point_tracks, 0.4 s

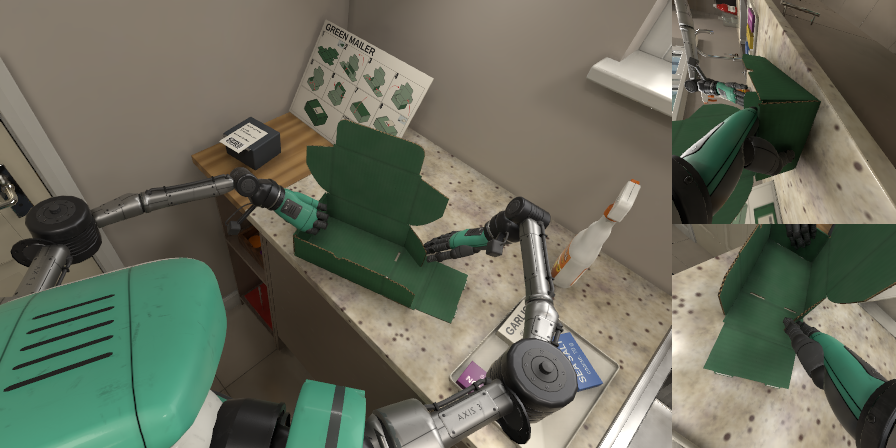R 283 115 938, 4 82 57, -77 -34 54, 30, tips 56 104 74, 27 144 97, 5 153 102, -17 145 97, -40 123 85. L -55 -3 1008, 33 10 94, -79 -52 33, 3, tips 16 -37 124, 23 -56 126, 4 -54 124, -12 -52 122, -27 -52 109. Base. Camera 1708, 5 -65 -76
0: (465.7, 230.7, 0.870)
1: (468.5, 277.5, 0.925)
2: (448.2, 268.7, 0.952)
3: (0.056, 0.104, 0.074)
4: (0.027, 0.144, 0.097)
5: (0.005, 0.153, 0.102)
6: (-0.017, 0.145, 0.097)
7: (-0.040, 0.123, 0.085)
10: (292.0, 216.3, 0.895)
11: (309.1, 219.5, 1.011)
12: (316.3, 224.3, 1.004)
13: (0.016, -0.037, 0.124)
14: (0.023, -0.056, 0.126)
15: (0.004, -0.054, 0.124)
16: (-0.012, -0.052, 0.122)
17: (-0.027, -0.052, 0.109)
base: (0.000, 0.000, 0.000)

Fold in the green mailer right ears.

0: (431.3, 238.5, 0.838)
1: (438.8, 287.0, 0.889)
2: (421.3, 276.0, 0.923)
4: (0.027, 0.144, 0.096)
6: (-0.017, 0.144, 0.098)
7: (-0.039, 0.123, 0.085)
10: (292.2, 219.2, 0.904)
11: (309.5, 222.5, 1.020)
12: (315.6, 226.7, 1.014)
13: (0.019, -0.068, 0.108)
14: (0.020, -0.037, 0.117)
15: (0.005, -0.047, 0.121)
16: (-0.012, -0.048, 0.120)
